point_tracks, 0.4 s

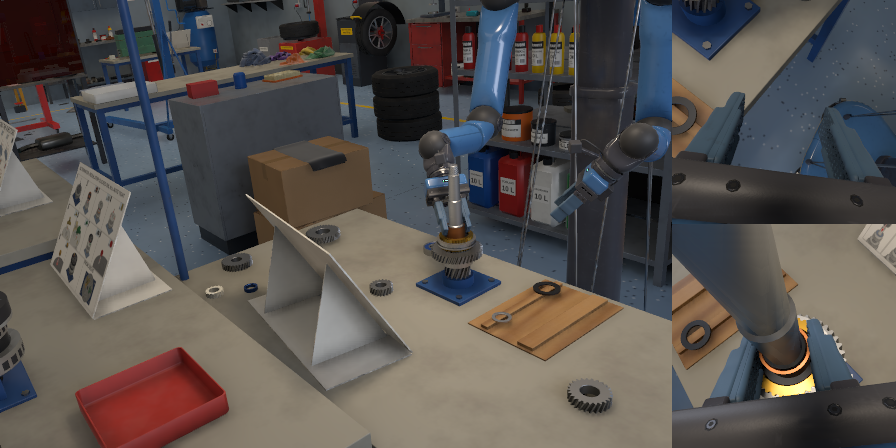R 269 6 1372, 14 87 -47, -99 14 -4, 41. L 520 -36 1414, -54 63 56, 42 -38 82, 68. Base. Camera 695, -11 -92 -37
0: (442.9, 180.9, 1.429)
1: (468.2, 223.6, 1.373)
2: (441.5, 227.4, 1.371)
10: (599.9, 172.7, 1.347)
11: (561.5, 200.9, 1.451)
12: (557.2, 214.7, 1.378)
base: (0.000, 0.000, 0.000)

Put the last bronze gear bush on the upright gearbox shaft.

0: (442.9, 180.9, 1.429)
1: (471.6, 223.3, 1.373)
2: (437.9, 228.0, 1.370)
10: (599.7, 172.7, 1.347)
11: (561.4, 200.9, 1.451)
12: (557.0, 214.7, 1.378)
